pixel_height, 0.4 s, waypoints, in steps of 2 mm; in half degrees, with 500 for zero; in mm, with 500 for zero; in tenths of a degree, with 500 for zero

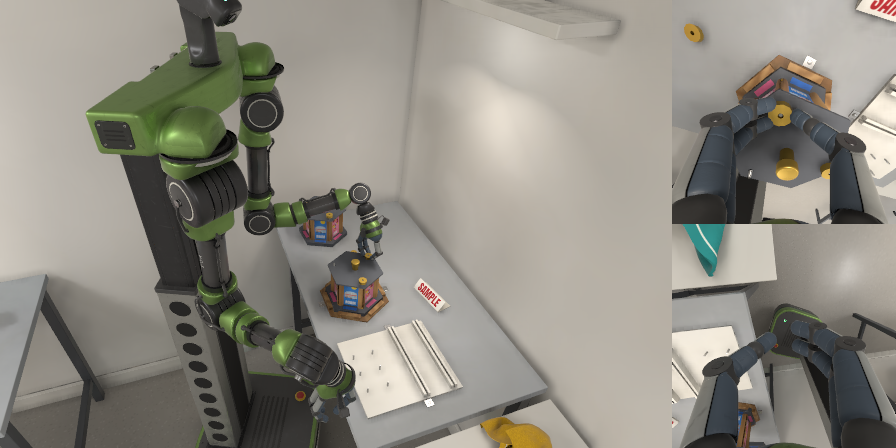R -6 963 542, -11 99 -3, -94 -11 -33, 16, tips 0 -17 145, 12 16 146, -12 16 147. L 128 1009 1159, 0 100 0, 60 0 -80, 16, tips 0 15 144, 12 -17 146, -12 -18 146. Base. Camera 2020, 0 60 80, 100 -1 0

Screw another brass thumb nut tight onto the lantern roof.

R329410528500500500501t500500500i500500500m500500500 L368254506500534500485t500482492i500515495m500514495 B500500500
